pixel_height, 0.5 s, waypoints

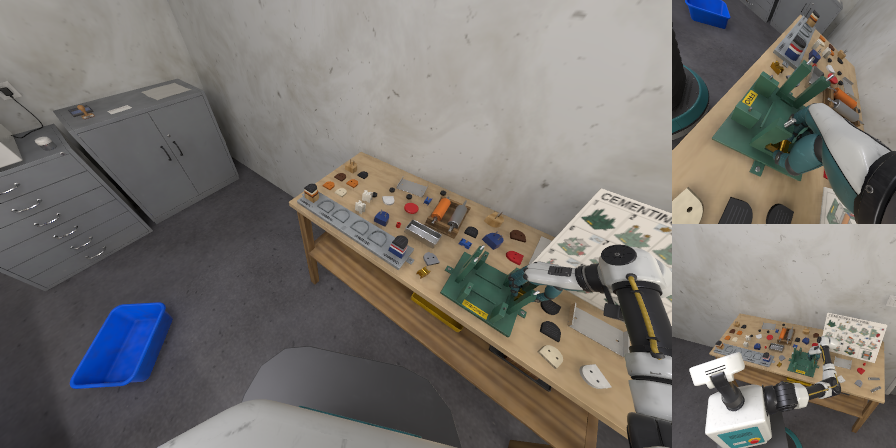R 523 613 260, 0 100 -7, -74 4 67, 17, tips 15 31 124, 21 63 125, 4 64 124, -13 60 122, -28 62 109. Base. Camera 687, -1 76 65, 100 1 0

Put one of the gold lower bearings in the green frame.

R519296058493500492485t501518494i499489496m499495499r501496499l500501500 B500500500
